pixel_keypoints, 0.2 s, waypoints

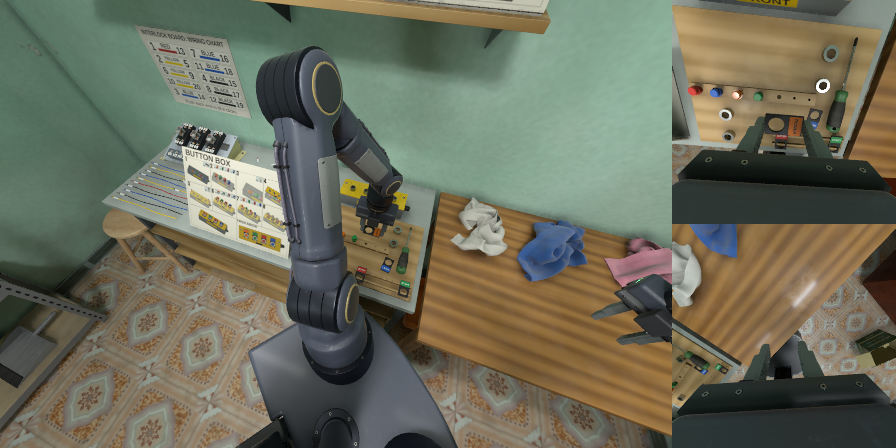R 536 197 466, 0 57 82, 44 74 -51, 39. L 116 17 767, 0 57 82, 94 28 -19, 53. Base. Head 60 55. Camera 1557, 0 -57 -82

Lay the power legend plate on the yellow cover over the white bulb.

R846624502760629501791672502 L531426588534460594518468561 B500500500
